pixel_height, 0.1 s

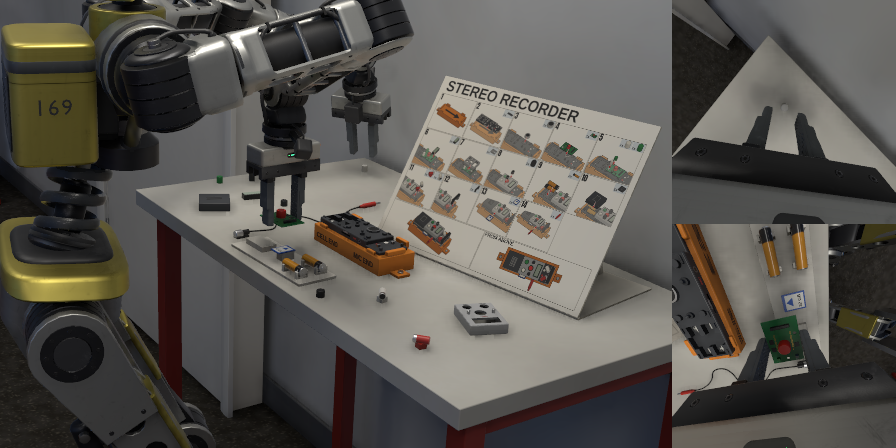R -63 552 1615, 0 100 0, -81 0 -59, 43. L 80 565 2091, 10 97 20, 89 0 -45, 33. Base. Camera 615, 1 33 94, 100 -4 0

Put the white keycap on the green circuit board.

R311208076500502500491 L362148050 B500500500
